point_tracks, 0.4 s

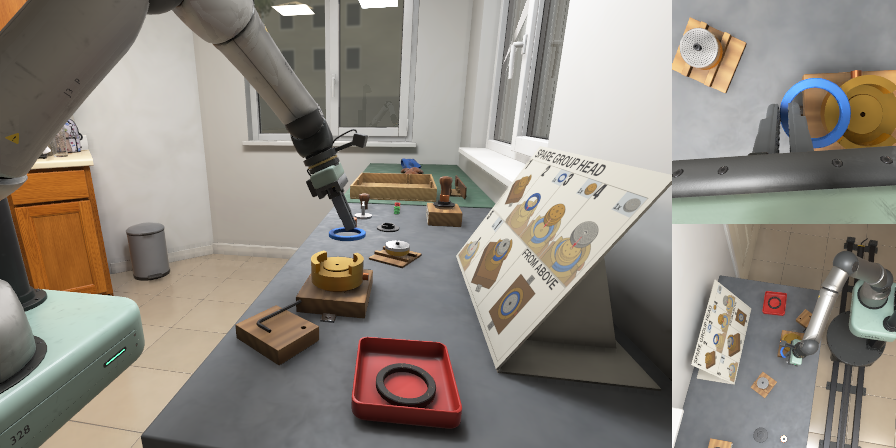R 27 -3 756, 40 90 18, -15 26 -95, 9. Base. Camera 326, 0 -96 -28
0: (324.5, 167.4, 0.734)
1: (349.0, 219.9, 0.770)
2: (347.3, 223.5, 0.743)
base: (0.000, 0.000, 0.000)

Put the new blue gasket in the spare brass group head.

0: (317.6, 176.6, 0.675)
1: (342.0, 234.6, 0.706)
2: (340.0, 237.8, 0.688)
